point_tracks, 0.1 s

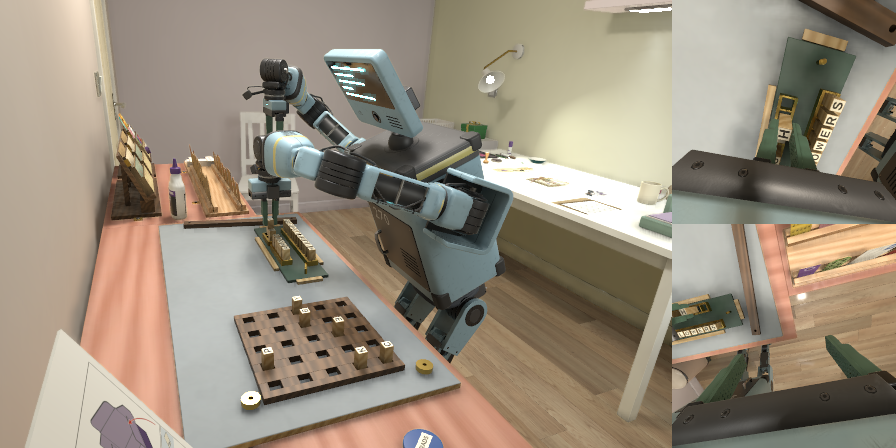R -202 -284 1471, -4 94 35, -39 -33 86, 110. L -188 -10 1280, -5 94 34, 92 -9 38, 16. Base. Camera 1509, 4 -94 -35
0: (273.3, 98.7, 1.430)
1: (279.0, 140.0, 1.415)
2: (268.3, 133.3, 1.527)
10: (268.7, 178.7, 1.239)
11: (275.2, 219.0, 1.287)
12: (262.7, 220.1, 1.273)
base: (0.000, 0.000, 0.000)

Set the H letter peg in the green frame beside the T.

10: (268.7, 179.4, 1.239)
11: (272.5, 219.9, 1.285)
12: (265.5, 220.6, 1.277)
